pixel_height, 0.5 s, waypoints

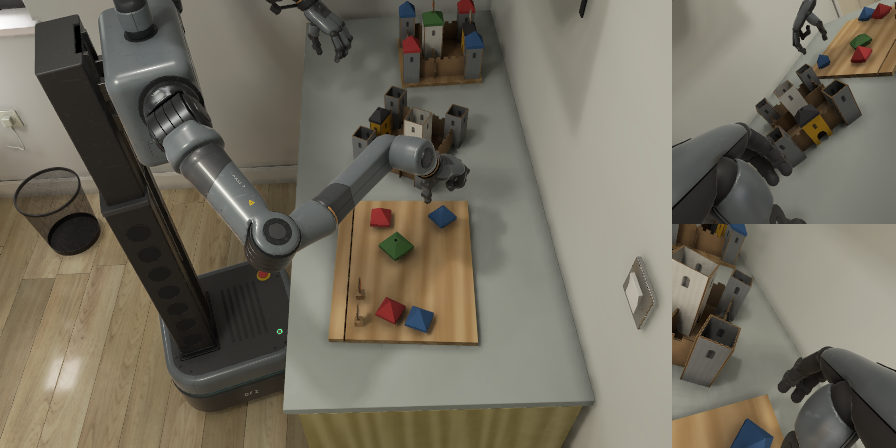R 156 1111 1005, 0 100 1, 81 0 58, 67, tips 16 5 124, 27 88 125, 6 88 125, -13 40 67. L -106 1040 1467, 1 100 0, -86 1 51, 45, tips 17 -16 123, 26 -78 124, 6 -78 124, -15 -78 121. Base. Camera 1232, -6 77 64, 100 8 0

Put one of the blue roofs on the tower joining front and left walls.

R442203078499501500499t500502500i500499500m500499500r500500500 L328052192500500500501t500500500i500500500m500500500r500499500 B500500500
